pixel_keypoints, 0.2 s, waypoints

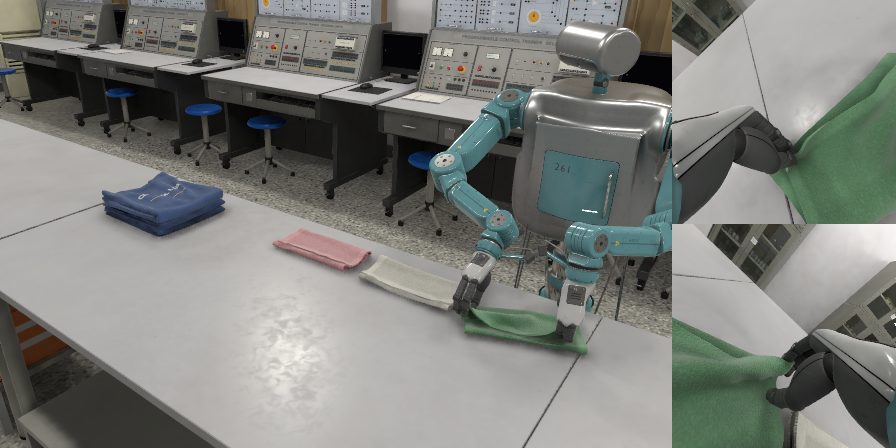R 314 202 1357, -20 96 20, -65 2 -76, 30, tips 15 24 124, 21 69 125, 4 69 125. L 501 242 1264, 12 71 69, 32 -68 65, 0, tips 15 -39 125, 22 -48 125, 5 -49 126. Base. Camera 1598, 0 -91 -42

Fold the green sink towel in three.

R643551500636620502625625498t500500500i500500500m499500500 L734606501725652500724663500t505464480i496522488m500514491 B500500500
